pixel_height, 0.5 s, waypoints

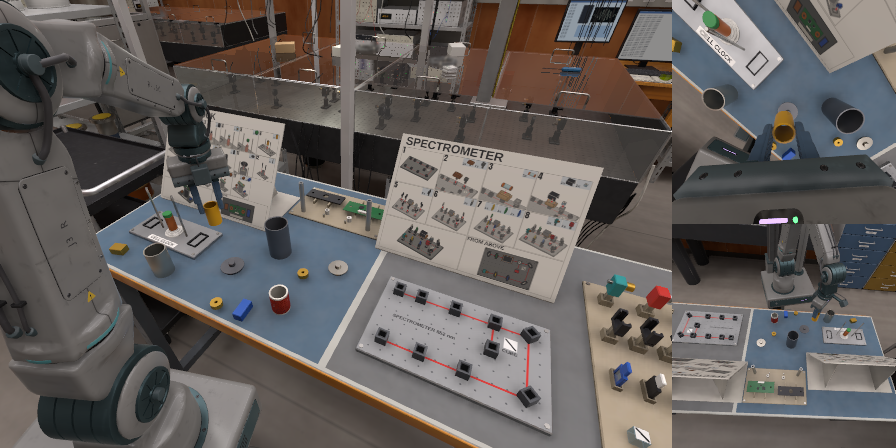R -289 420 603, 0 100 -1, 90 0 44, 31. Base. Camera 595, -1 62 78, 100 1 0

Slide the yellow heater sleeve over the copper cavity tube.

R155173206500500500494 B500500500
